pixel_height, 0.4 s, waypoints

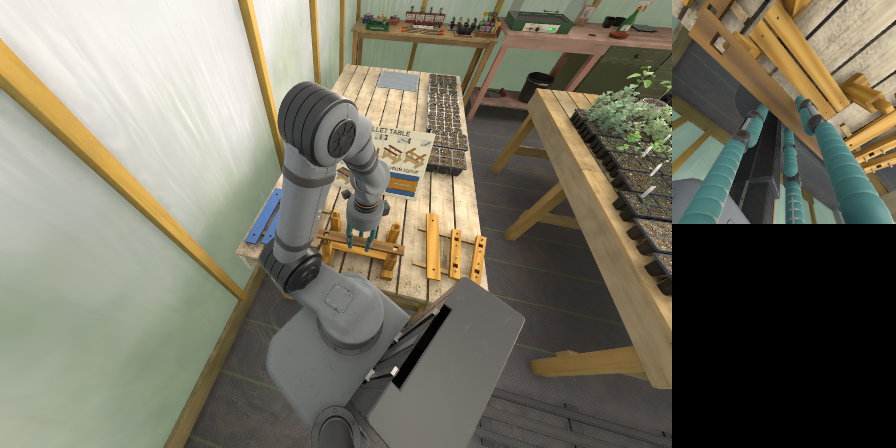R 80 658 398, 1 100 0, 24 0 97, 50. Base. Camera 833, 0 81 59, 100 0 0

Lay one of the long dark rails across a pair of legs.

R358243167501500500491 B500500500
